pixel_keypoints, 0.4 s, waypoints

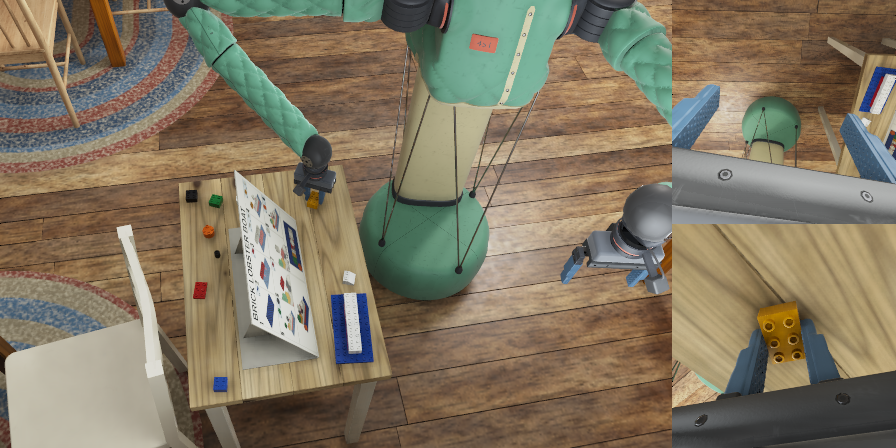R -63 -77 1779, -4 55 84, -96 -27 13, 30. L 474 97 1092, -4 55 84, -100 -5 -2, 110. Base. Camera 1467, 5 -55 -84

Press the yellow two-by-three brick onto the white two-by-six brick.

R479421482483460484476458482 L790526500725575500795580500 B500500500
